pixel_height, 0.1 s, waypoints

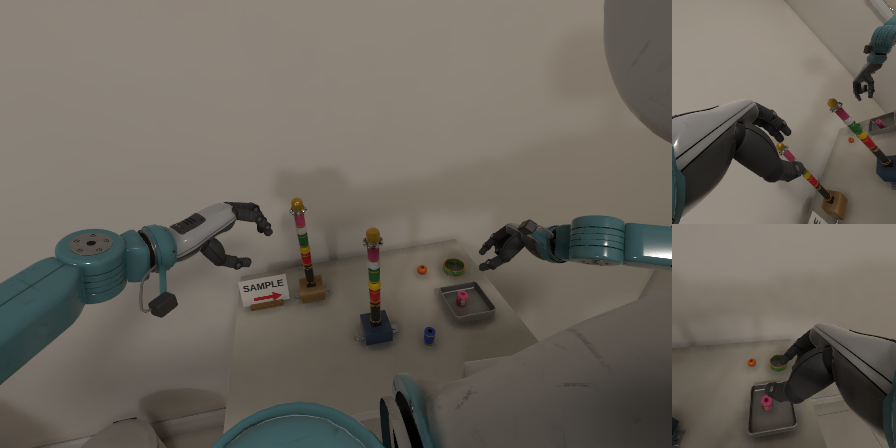R 278 480 559, -60 77 21, 32 -1 95, 22, tips 16 21 125, 15 73 126, 7 44 73. L -167 323 449, 40 79 47, -51 61 -60, 45, tips 15 -17 124, 24 -77 125, 6 -77 125. Base. Camera 635, -5 55 84, 100 9 0

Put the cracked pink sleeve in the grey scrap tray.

R485255160500500500500t500500500i500500500m500500500 L253244312500500500501t500500500i500500500m500500500 B499500500
